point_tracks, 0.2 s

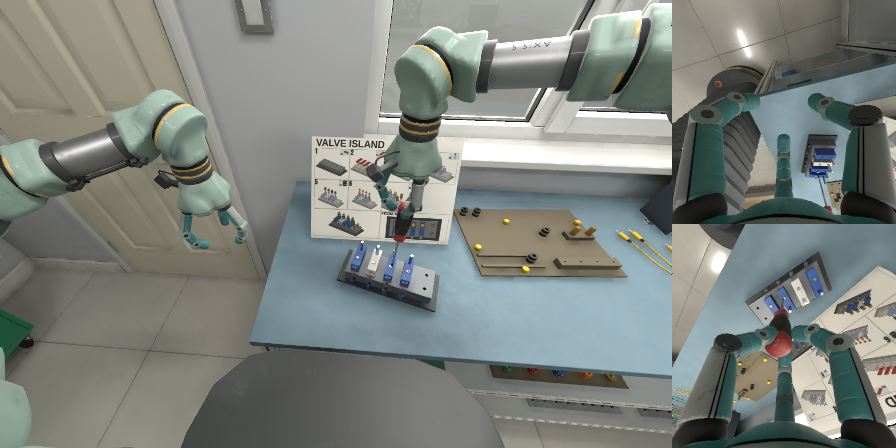R 131 -35 514, 2 71 70, -14 -69 71, 20, tips 0 -17 147, 16 9 147, -16 11 147. L -241 20 555, -1 70 72, -19 -71 68, 62, tips 0 39 147, 34 -19 146, -34 -20 146. Base. Head 5 46. Camera 1393, 0 -69 -72
0: (413.1, 149.9, 0.430)
1: (405.1, 212.2, 0.500)
2: (398.6, 199.0, 0.528)
3: (0.000, -0.017, 0.147)
4: (0.016, 0.009, 0.147)
5: (-0.016, 0.011, 0.147)
10: (200.9, 187.5, 0.469)
11: (223.3, 218.9, 0.583)
12: (219.1, 247.2, 0.527)
13: (0.000, 0.039, 0.147)
14: (0.034, -0.019, 0.146)
15: (-0.034, -0.020, 0.146)
base: (0.000, 0.000, 0.000)
head: (0.082, 0.798)

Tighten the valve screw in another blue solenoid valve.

0: (412.4, 149.5, 0.431)
1: (404.4, 211.5, 0.501)
2: (398.1, 198.8, 0.529)
3: (0.000, -0.016, 0.146)
5: (-0.015, 0.009, 0.146)
10: (200.9, 187.5, 0.469)
11: (223.3, 218.8, 0.583)
12: (219.1, 247.3, 0.527)
